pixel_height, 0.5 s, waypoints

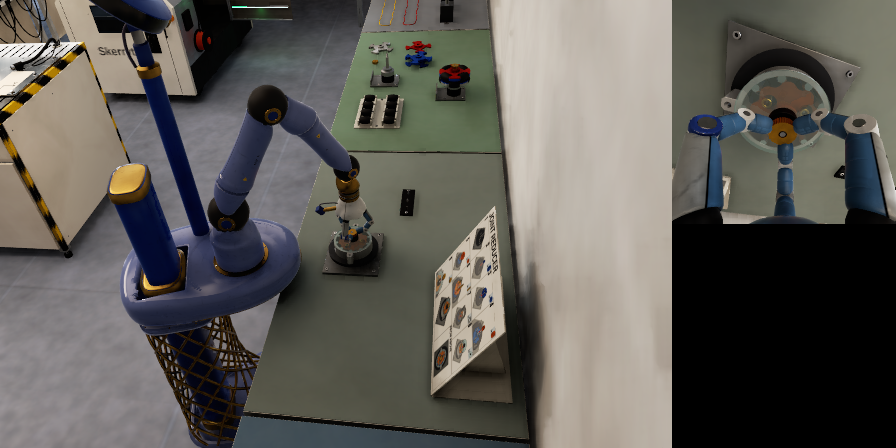R -57 1168 1320, 0 100 1, 38 -1 93, 24, tips 0 -22 131, 18 9 130, -14 10 130. Base. Camera 1249, -6 65 76, 100 9 0

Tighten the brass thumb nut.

R352235082499628501485t500514491i480492486m514489488 B500500500
